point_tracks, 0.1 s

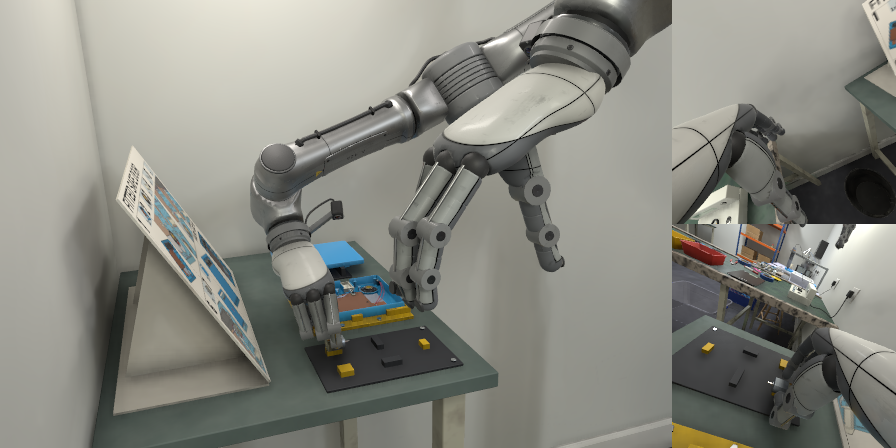R -3 165 810, 27 95 18, 16 14 -98, 10, tips 17 32 123, 18 70 124, 7 47 80, -11 44 71. L 107 31 433, 4 96 28, 92 -15 36, 104, tips 9 10 133, 25 -112 135, 6 -113 135, -11 -113 131. Base. Camera 410, -4 -96 -29
0: (308.9, 260.8, 0.789)
1: (331.5, 337.7, 0.825)
2: (334.9, 344.9, 0.795)
3: (0.017, 0.032, 0.123)
4: (0.018, 0.070, 0.124)
5: (0.007, 0.047, 0.080)
6: (-0.011, 0.044, 0.071)
10: (483.1, 101.3, 0.399)
11: (544.1, 251.2, 0.455)
12: (405.9, 280.7, 0.411)
13: (0.009, 0.010, 0.133)
14: (0.025, -0.112, 0.135)
15: (0.006, -0.113, 0.135)
16: (-0.011, -0.113, 0.131)
base: (0.000, 0.000, 0.000)

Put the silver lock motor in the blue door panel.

0: (309.0, 260.7, 0.789)
1: (332.0, 338.5, 0.821)
2: (334.4, 343.7, 0.800)
3: (0.018, 0.038, 0.123)
4: (0.019, 0.064, 0.124)
6: (-0.011, 0.044, 0.070)
10: (483.3, 101.1, 0.399)
11: (544.2, 251.0, 0.456)
12: (406.0, 280.3, 0.411)
